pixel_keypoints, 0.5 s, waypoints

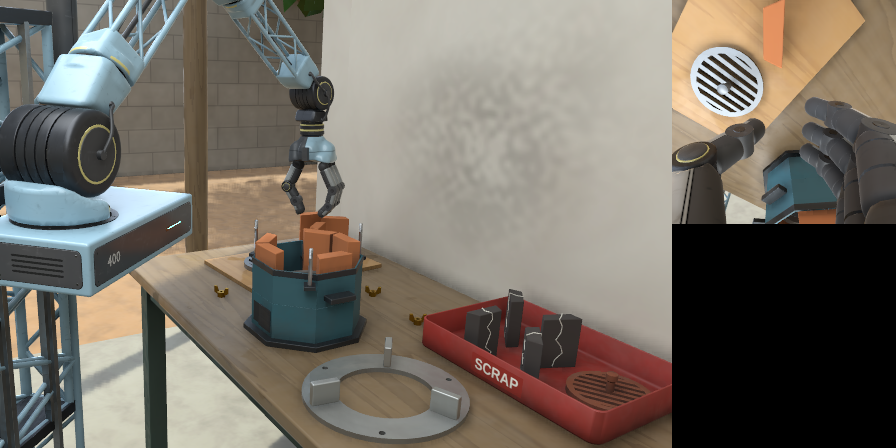R -58 -45 1666, 0 98 22, 97 5 -25, 42, tips 0 -34 176, 30 31 178, 0 31 178, -30 32 178. Base. Camera 576, 5 -96 -26

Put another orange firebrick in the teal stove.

R483413561471480562496482561t500500500i500501500m500500500r500500500 B500500500
